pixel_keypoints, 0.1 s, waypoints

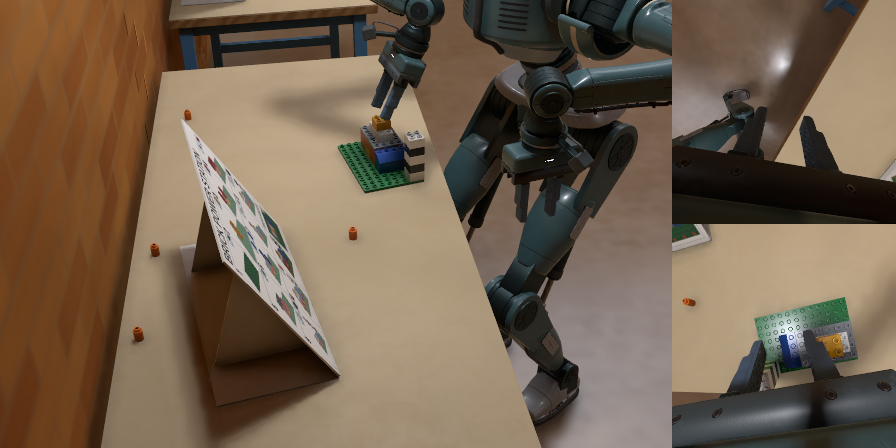R 92 -231 1760, -37 83 43, -28 -54 80, 44. L 319 -22 1413, 5 81 58, -96 20 -21, 39. Base. Camera 977, -4 -82 -58

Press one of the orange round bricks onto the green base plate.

R544239515526332514516309516 L704381500680484500714472500 B499500500
